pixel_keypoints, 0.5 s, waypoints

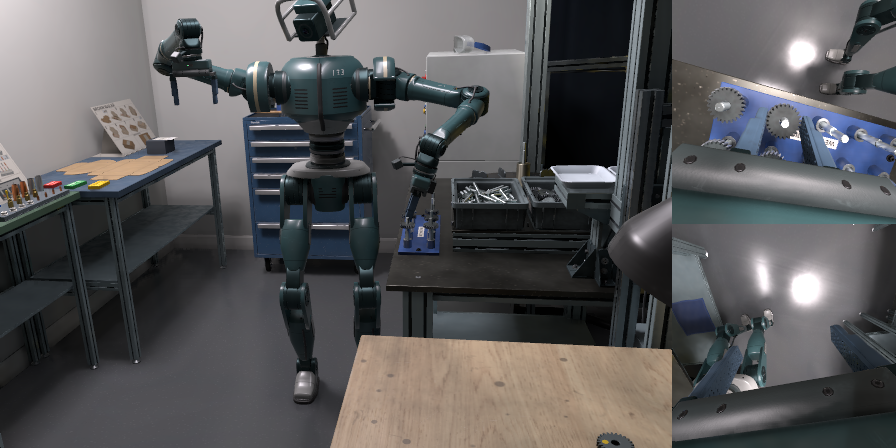R -430 -379 1851, 4 95 30, -100 2 7, 110. L 217 -33 1782, -28 90 33, 12 -31 94, 41. Base. Camera 1410, -4 -95 -30

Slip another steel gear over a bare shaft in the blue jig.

R356255500 L585430501572482499572489504 B500500500
